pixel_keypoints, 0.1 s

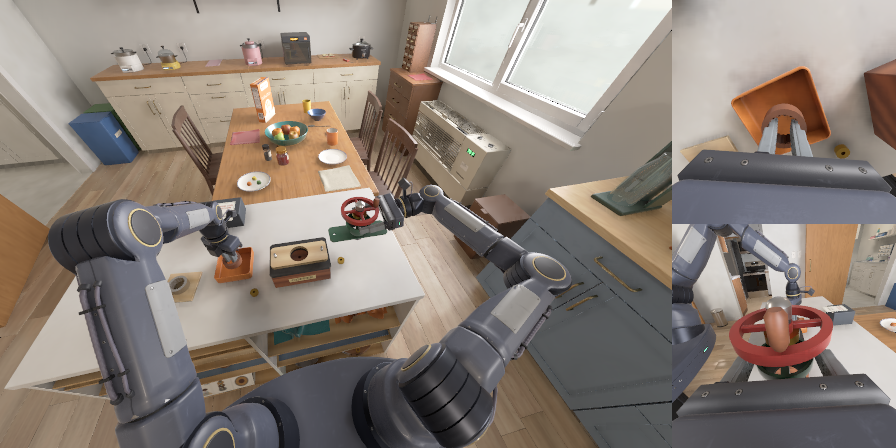R 73 -13 692, -96 28 3, -18 -72 67, 79. L -368 124 791, -1 68 73, 95 24 -21, 18. Base. Camera 721, 0 -68 -73

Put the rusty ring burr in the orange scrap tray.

R560476499526506508519478490 L385525520403558516392553520 B500500500
